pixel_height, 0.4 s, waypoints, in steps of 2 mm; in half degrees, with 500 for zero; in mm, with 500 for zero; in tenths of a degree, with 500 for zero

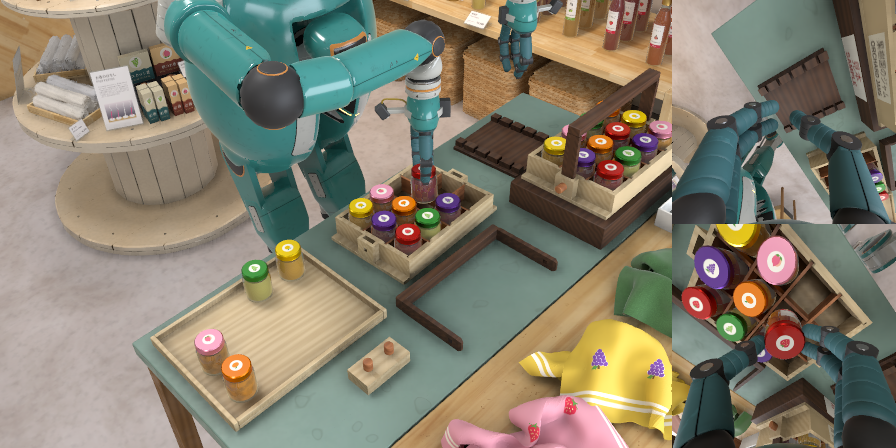R 93 801 1073, 0 99 -13, 1 13 99, 38, tips 0 -28 145, 12 28 146, -12 26 147. L 298 750 1324, -1 100 1, 20 1 -98, 12, tips 0 15 146, 12 -14 147, -12 -14 146. Base. Camera 1711, -5 65 76, 100 8 0

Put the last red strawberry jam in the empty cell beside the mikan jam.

R423170453506500499486t500528489i500478493m500478492 L515066481500500500501t500500500i500501500m500501500 B500500500
